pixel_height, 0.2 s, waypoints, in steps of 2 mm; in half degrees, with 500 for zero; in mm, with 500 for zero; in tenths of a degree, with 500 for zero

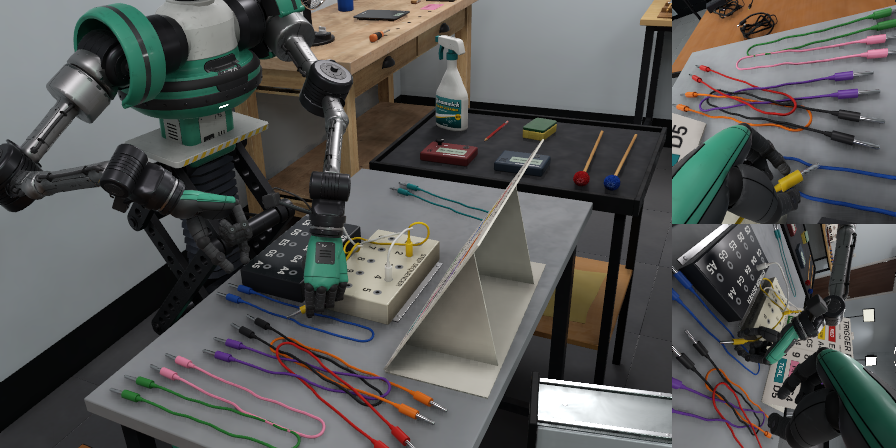R -200 563 983, 41 82 -39, 69 0 72, 8, tips 15 30 124, 16 63 125, 6 44 74, -10 40 66, -21 39 60. L -97 723 1083, -21 95 23, -4 -24 97, 8, tips 15 -30 124, 15 -63 125, 7 -44 74, -10 -40 66, -22 -39 60. Base. Camera 1550, -3 46 89, 100 7 0

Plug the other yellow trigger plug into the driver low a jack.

R235259494500500500499t500501500i500500500m499500500r500500499l500500500 L309303415500500500501t500500500i499500500m500500500r500500500l500500499 B500500500
